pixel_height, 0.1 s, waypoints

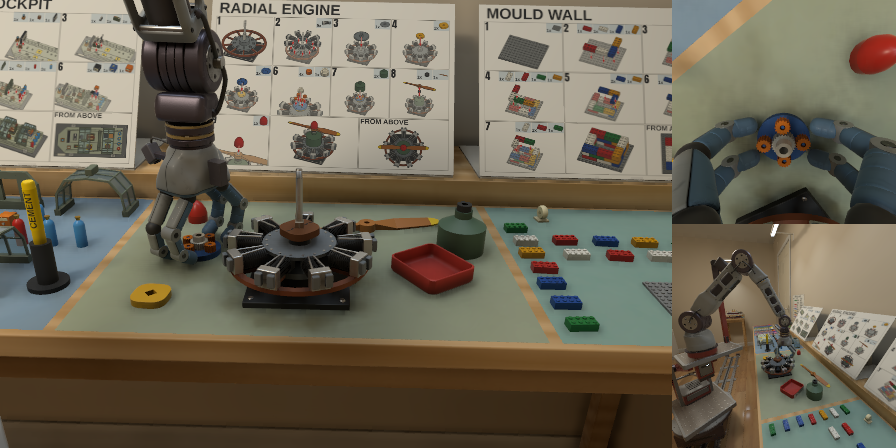R -180 349 705, 0 100 1, 53 0 84, 53, tips 19 -35 137, 18 34 133, -18 33 132, -18 -35 134. Base. Camera 355, 1 40 92, 100 -2 0

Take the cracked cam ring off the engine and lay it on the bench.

R198236023500500500505t500496501i500502503m500503504r500498503 B500500500
